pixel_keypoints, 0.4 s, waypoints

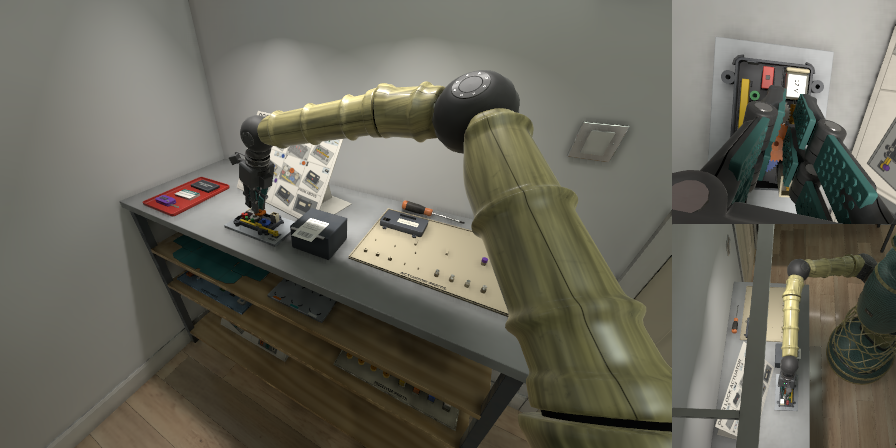R -244 -63 845, -24 68 69, 63 -43 64, 10. Base. Camera 490, 0 -83 -55

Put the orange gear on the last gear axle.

R422427510417476514422473506 B500500500
